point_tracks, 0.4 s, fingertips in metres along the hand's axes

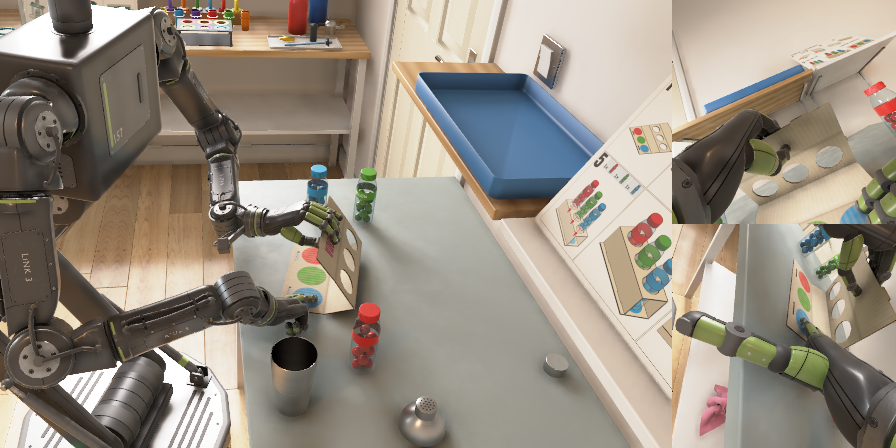R -93 231 1183, 20 86 47, 39 -50 77, 96, tips 123 4 33, 28 152 84, 4 161 91, -10 38 59, -28 36 54. L -14 39 1248, 82 56 10, -53 68 51, 0, tips 17 -51 118, 21 -62 124, 4 -60 127, -13 -62 122, -27 -85 110. Base. Camera 1610, 9 -82 -57
0: (270.5, 293.5, 1.127)
1: (271.5, 365.7, 1.138)
2: (299.4, 325.5, 1.227)
3 thumb: (0.123, 0.004, 0.033)
4 index: (0.028, 0.152, 0.084)
5 middle: (0.004, 0.161, 0.091)
6 ring: (-0.010, 0.038, 0.059)
7 little: (-0.028, 0.036, 0.054)
10: (278.0, 208.7, 1.236)
11: (325.2, 245.9, 1.253)
12: (330.4, 239.3, 1.243)
13 thumb: (0.017, -0.051, 0.118)
14 index: (0.021, -0.062, 0.124)
15 middle: (0.004, -0.060, 0.127)
16 ring: (-0.013, -0.062, 0.122)
17 little: (-0.027, -0.085, 0.110)
base: (0.000, 0.000, 0.000)

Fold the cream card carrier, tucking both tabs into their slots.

0: (270.3, 297.8, 1.139)
1: (268.6, 370.8, 1.139)
2: (295.8, 334.4, 1.235)
3 thumb: (0.122, 0.004, 0.033)
4 index: (0.031, 0.142, 0.097)
5 middle: (0.005, 0.150, 0.105)
7 little: (-0.027, 0.036, 0.054)
10: (296.2, 208.7, 1.233)
11: (342.1, 247.2, 1.252)
12: (347.7, 240.7, 1.242)
13 thumb: (0.018, -0.060, 0.114)
14 index: (0.020, -0.053, 0.121)
15 middle: (0.005, -0.047, 0.121)
16 ring: (-0.012, -0.059, 0.121)
